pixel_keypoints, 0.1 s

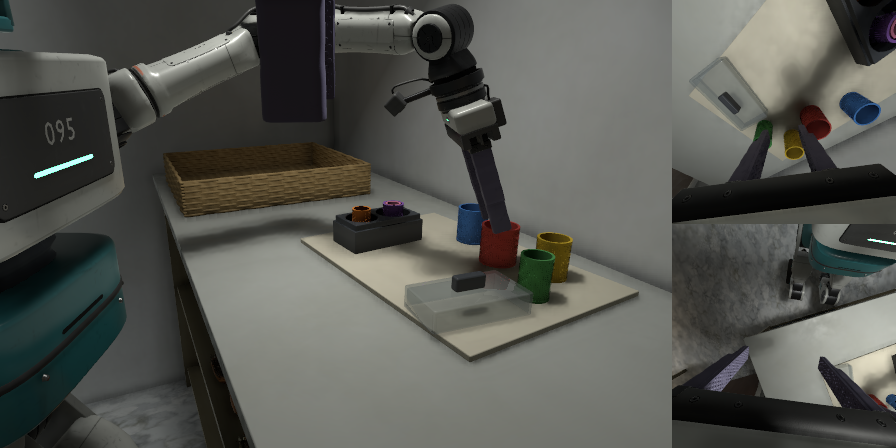R -15 -74 253, 1 95 31, 2 -31 95, 128. L 225 -12 681, 35 90 28, 6 -32 95, 53. Base. Camera 1094, -1 -95 -31

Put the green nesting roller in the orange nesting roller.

R464061500456303500480285500 L659375447674486452690513447 B500500500
